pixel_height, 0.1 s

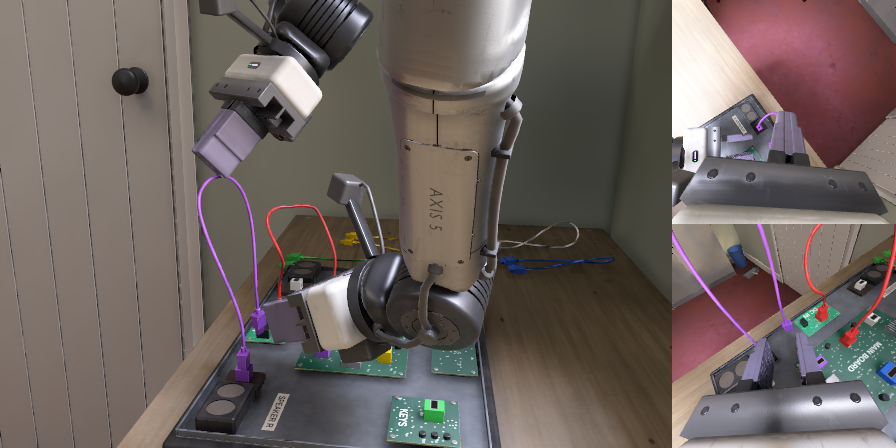R -37 253 570, -70 40 59, 65 0 76, 30. L -110 104 593, -57 70 -43, -60 0 80, 0. Base. Camera 344, 0 27 96, 100 -1 0

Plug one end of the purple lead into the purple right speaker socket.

R296312091500508500500 L215154240500500500501 B500500500
